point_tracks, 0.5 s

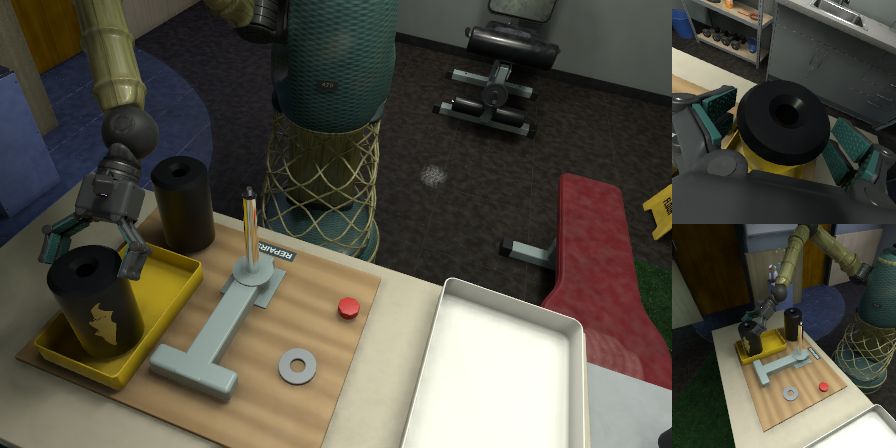R -380 73 711, -19 96 -20, -98 -18 5, 112. Camera 778, 9 -70 -71
0: (110.8, 196.6, 0.736)
1: (129.6, 278.5, 0.708)
2: (48.0, 262.8, 0.714)

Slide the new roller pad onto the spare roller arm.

0: (138.3, 135.7, 0.768)
1: (158.2, 211.6, 0.741)
2: (79.8, 197.8, 0.748)
